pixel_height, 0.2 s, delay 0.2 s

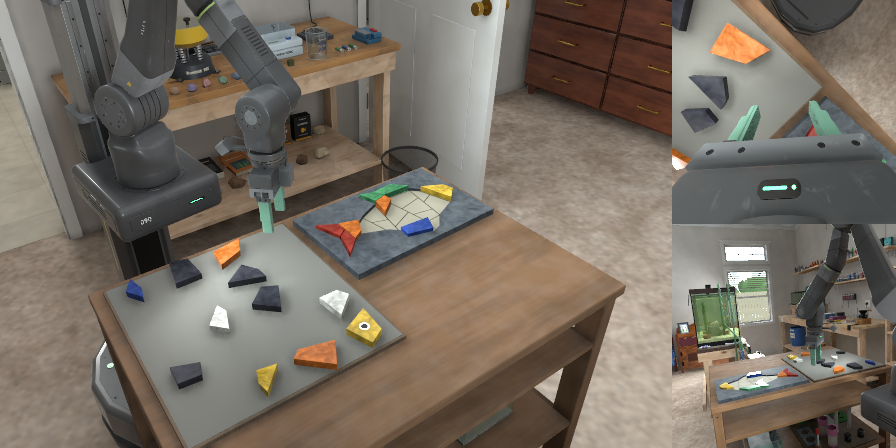R -145 642 980, 1 100 -1, 20 1 98, 71. Base. Camera 719, -2 56 83, 100 3 0

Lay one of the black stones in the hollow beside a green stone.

R215236071500449502500 B500500500
